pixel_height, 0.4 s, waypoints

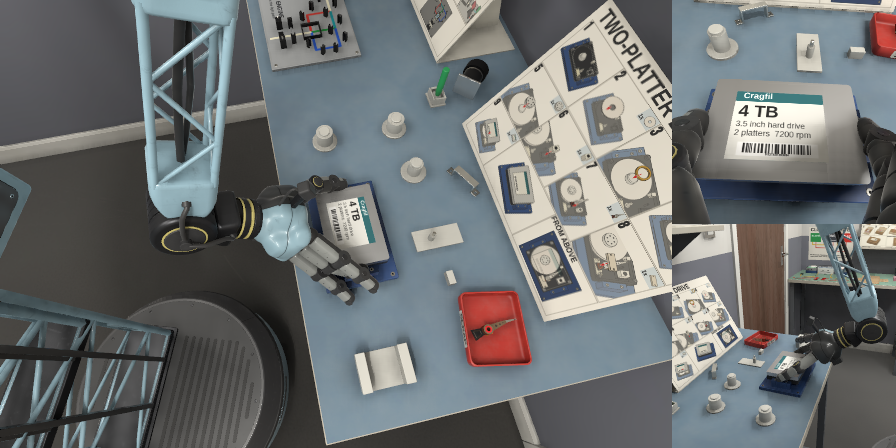R 15 605 237, 79 58 17, 21 0 -98, 141, tips 0 -84 177, 30 117 164, 0 80 179, -30 120 161. Camera 658, -1 93 37, 100 1 0

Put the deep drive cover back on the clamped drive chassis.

R346225053500500500503t500499500i500501500m500501500r500499501
